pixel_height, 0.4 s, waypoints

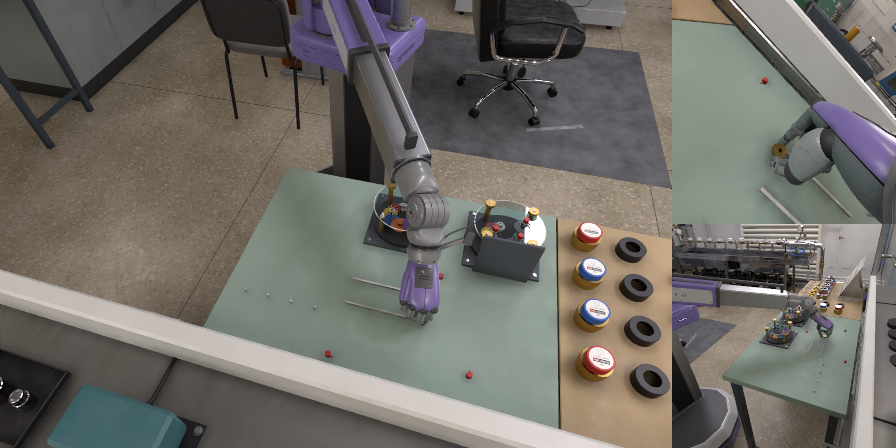R 154 835 434, 0 100 0, -12 0 -99, 2, tips 15 31 122, 16 63 122, 7 34 82, -8 30 73, -17 31 65. Base. Camera 852, -3 77 63, 100 4 0

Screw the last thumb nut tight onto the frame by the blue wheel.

R424305048500500500498t501507498i500495499m500499495r500499494l501500498 B500500500
